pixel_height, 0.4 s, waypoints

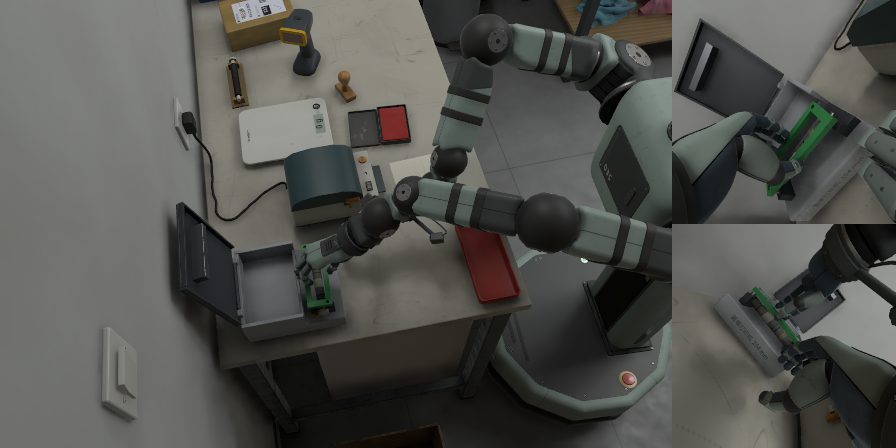R -36 1109 594, -44 89 -14, -85 -46 -26, 44, tips 13 11 104, 18 68 105, 3 67 105, -10 68 102. L -113 1064 515, -14 98 -13, 98 16 13, 37, tips 13 -22 103, 19 -70 106, 4 -72 106, -11 -61 102. Base. Camera 1153, -7 86 50, 100 8 0

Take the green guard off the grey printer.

R358244043500500500499t500500500i500500500m500500500r500500500 L321271088500498499485t505464483i499527494m500521495r500500500 B500500500
